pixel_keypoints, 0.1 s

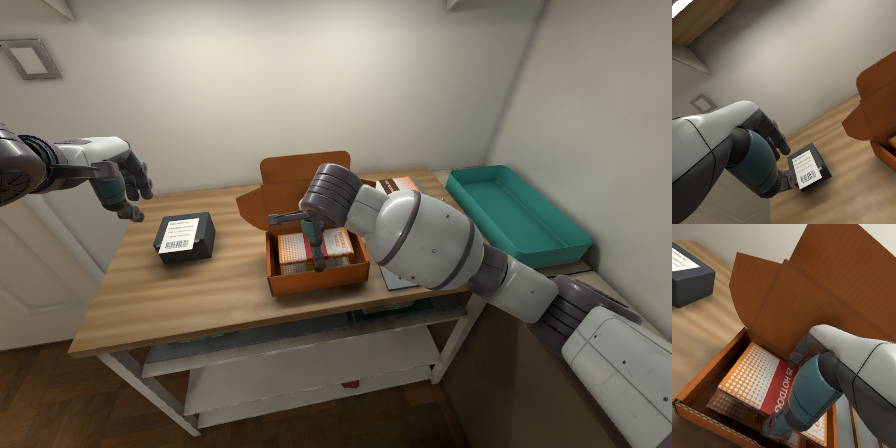R -51 45 719, 0 74 67, -20 -66 73, 59, tips 22 2 154, 21 108 155, 9 56 79. L -347 -38 518, -4 56 83, 18 82 -54, 28, tips 21 -34 153, 30 -82 155, 6 -82 155. Base. Head -11 42. Camera 596, 0 -74 -67

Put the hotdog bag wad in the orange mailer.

R476482529481551535477524518t500509500i501490500m500499501 L259388499299484496304448502t500500500i500500500m500500500 B500500500 E499500
